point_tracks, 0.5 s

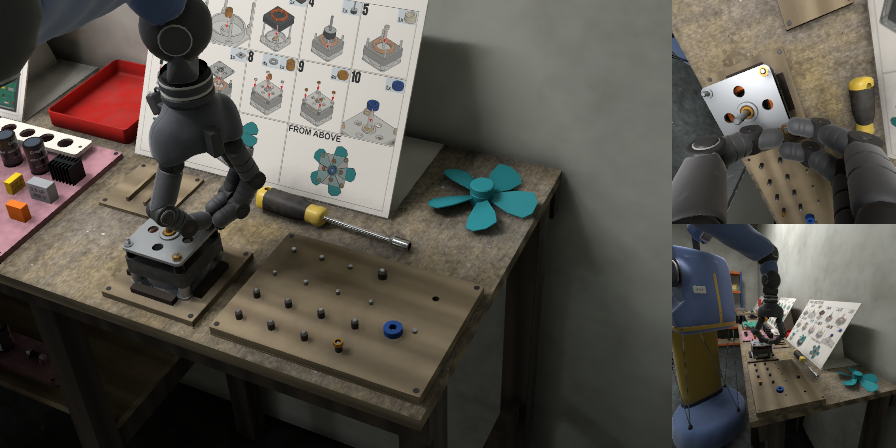R -151 -2 1163, 6 79 61, 78 -43 46, 0, tips 0 -12 158, 15 13 161, -15 5 157. Camera 766, -7 -78 -62
0: (195.9, 139.1, 1.089)
1: (204.2, 225.3, 1.158)
2: (217.9, 218.3, 1.167)
3: (0.000, -0.012, 0.158)
4: (0.015, 0.013, 0.161)
5: (-0.015, 0.005, 0.157)

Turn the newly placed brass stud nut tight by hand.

0: (200.0, 137.8, 1.092)
1: (211.3, 227.1, 1.155)
2: (219.4, 214.4, 1.174)
3: (0.000, -0.017, 0.159)
4: (0.015, 0.017, 0.161)
5: (-0.015, 0.009, 0.157)
